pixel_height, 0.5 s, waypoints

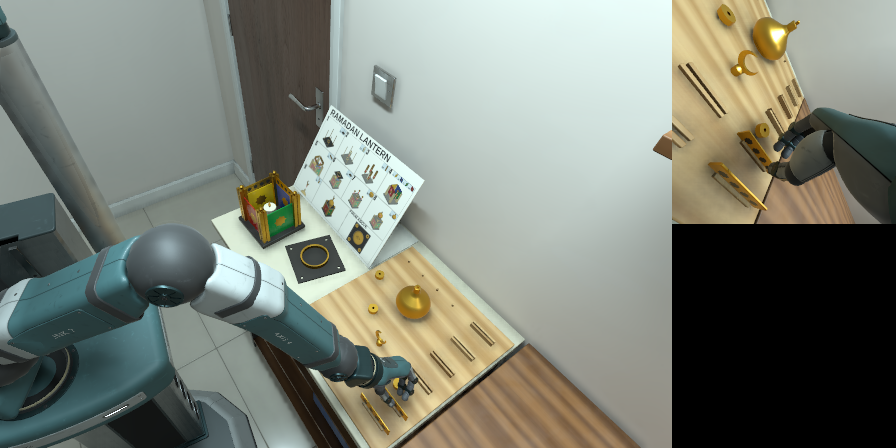R 154 886 323, 22 92 -33, 84 0 54, 16, tips 15 31 124, 23 62 125, 6 62 125. Base. Camera 943, 2 73 68, 100 -3 0

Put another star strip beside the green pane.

R394400033500500500501t500500500i500500500m500500500 B500500500
